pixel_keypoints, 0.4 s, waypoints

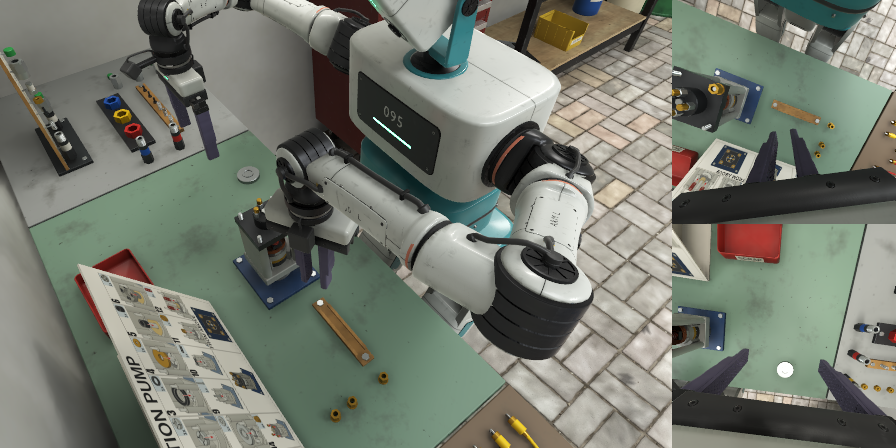R -299 -189 986, 2 65 76, -60 -60 53, 128. L -33 87 763, 1 65 76, 92 29 -27, 24. Base. Camera 815, -1 -65 -76

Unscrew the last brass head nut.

R347295500 L458430527467521514461492534 B500500500
